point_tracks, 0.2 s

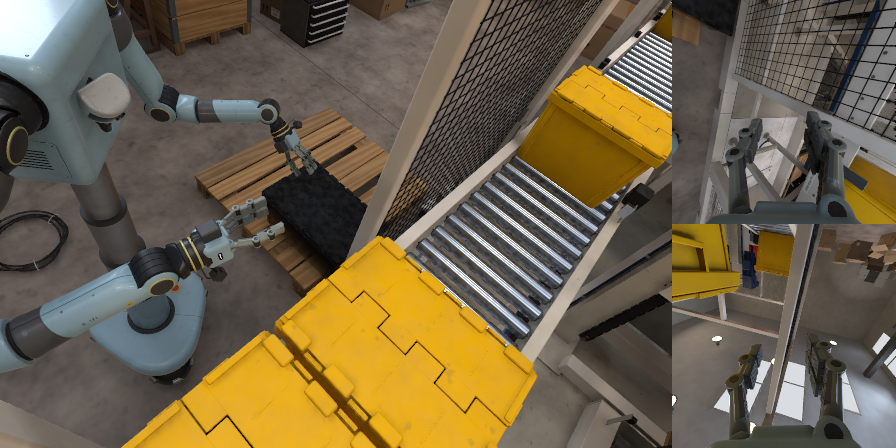R -127 -14 781, 82 -42 38, -57 -61 56, 56. L -106 -180 1356, 46 75 47, 79 -10 -61, 56. Camera 2077, 19 -57 -80
0: (212.7, 243.0, 0.736)
1: (279.7, 228.0, 0.760)
2: (261.2, 204.8, 0.802)
10: (285.8, 140.2, 1.299)
11: (312.4, 168.2, 1.333)
12: (295.9, 172.2, 1.379)

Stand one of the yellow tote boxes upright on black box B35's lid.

0: (217.6, 244.3, 0.745)
1: (284.8, 236.3, 0.769)
2: (268.6, 206.7, 0.802)
10: (285.6, 140.4, 1.301)
11: (312.1, 168.4, 1.334)
12: (295.7, 172.4, 1.380)
